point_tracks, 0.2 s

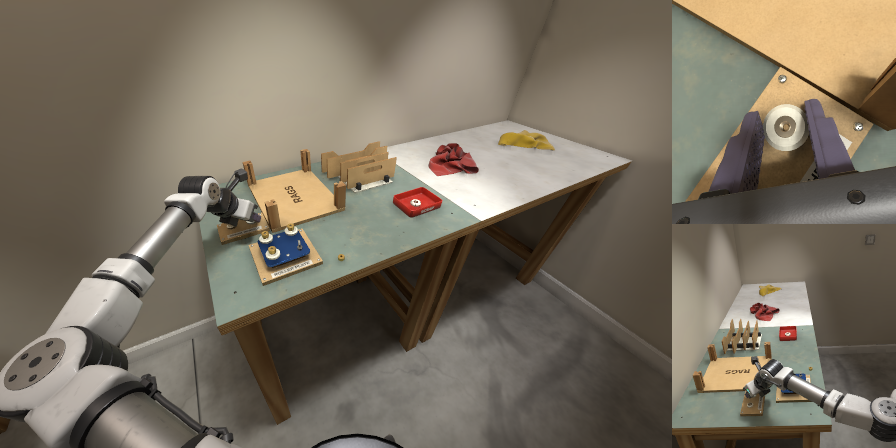R -251 -21 788, 19 22 96, 95 20 -23, 32. Base. Camera 511, 0 -78 -63
0: (226.6, 204.3, 0.673)
1: (242.4, 214.4, 0.794)
2: (257.8, 217.8, 0.782)
base: (0.000, 0.000, 0.000)

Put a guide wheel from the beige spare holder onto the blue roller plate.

0: (226.1, 202.7, 0.670)
1: (242.9, 213.2, 0.790)
2: (256.6, 216.2, 0.779)
